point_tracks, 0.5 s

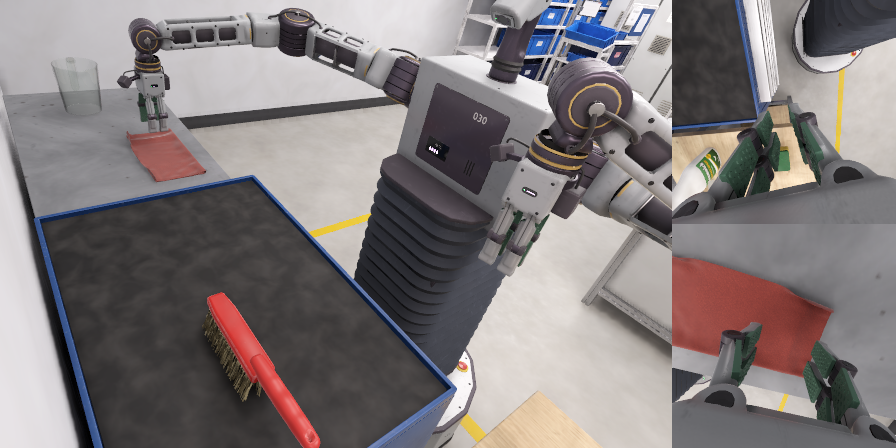R -524 -295 1195, -16 79 59, -58 -56 60, 66. L 244 41 602, -16 80 58, 68 -34 66, 23. Camera 1512, 16 -80 -58
0: (148.5, 78.5, 1.125)
1: (157.6, 126.5, 1.170)
2: (148.0, 114.2, 1.221)
10: (541.2, 180.2, 0.532)
11: (509.6, 245.7, 0.616)
12: (497.3, 257.2, 0.588)

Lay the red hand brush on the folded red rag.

0: (148.6, 78.4, 1.124)
1: (157.7, 126.4, 1.168)
2: (148.2, 114.1, 1.220)
10: (541.5, 180.3, 0.532)
11: (509.8, 245.6, 0.616)
12: (497.4, 257.2, 0.587)
